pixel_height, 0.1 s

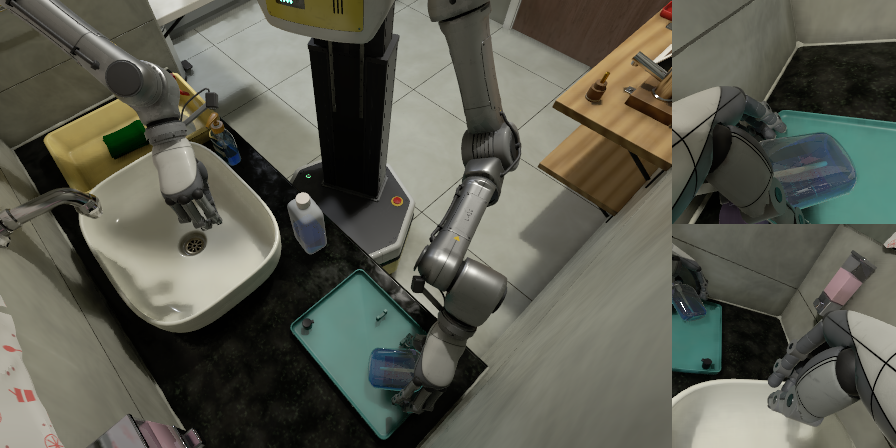R -255 609 396, 14 98 -15, 20 -18 -96, 3, tips 17 41 134, 26 60 135, 7 60 135, -11 44 72. L 95 804 162, -35 93 7, 20 0 98, 97, tips 9 5 134, 25 -108 135, 7 -108 136, -12 -108 132. Base. Camera 856, -4 85 52, 100 4 0

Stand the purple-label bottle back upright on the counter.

R211215247t500500500m500500500r500500500 L403369051500500500490t501494500i500509501m500507500r500506500 B500500500
